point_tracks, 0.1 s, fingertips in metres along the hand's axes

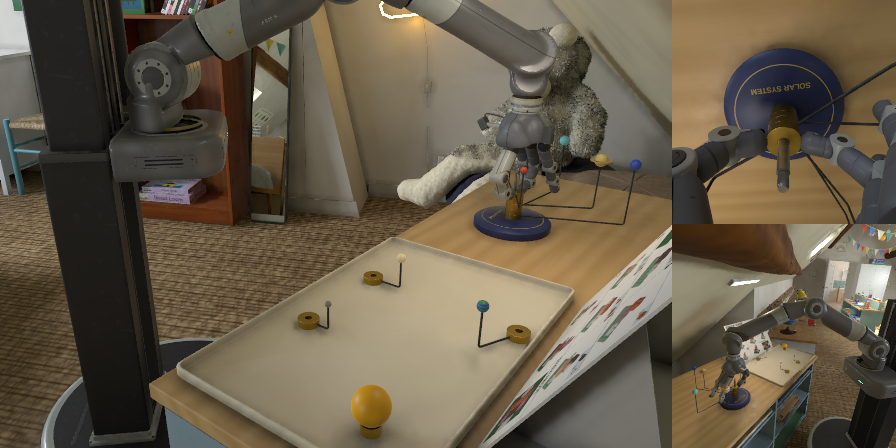R 377 -62 1230, 0 93 37, 74 -25 62, 29, tips 0 -28 157, 30 96 176, 0 25 160, -30 108 171. Base. Camera 1207, 0 -92 -38
0: (521.1, 137.4, 1.185)
1: (507.8, 196.1, 1.215)
2: (520.8, 190.9, 1.246)
3 thumb: (0.000, -0.028, 0.157)
4 index: (0.030, 0.096, 0.176)
5 middle: (0.000, 0.025, 0.160)
6 ring: (-0.030, 0.108, 0.171)
base: (0.000, 0.000, 0.000)

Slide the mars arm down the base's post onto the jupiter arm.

0: (522.0, 131.1, 1.181)
1: (508.0, 190.5, 1.209)
2: (522.1, 185.0, 1.242)
3 thumb: (0.000, -0.031, 0.157)
4 index: (0.030, 0.095, 0.176)
5 middle: (0.000, 0.026, 0.160)
6 ring: (-0.030, 0.108, 0.170)
